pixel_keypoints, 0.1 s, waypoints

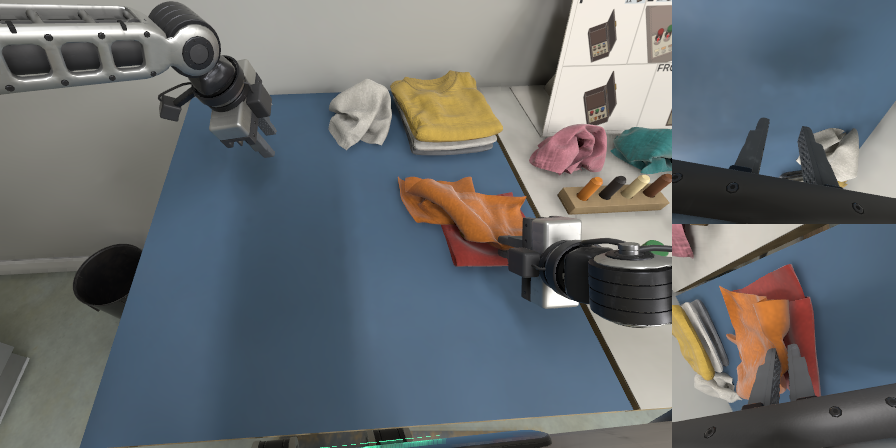R 273 36 523, -5 -12 99, 5 99 12, 11. L -117 -143 560, 25 30 92, 1 -95 31, 33. Base. Head -5 55. Camera 546, 0 -57 -82

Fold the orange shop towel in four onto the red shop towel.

R726433435669447457670471445 L392304500432354500430394500 B500500500 E500499
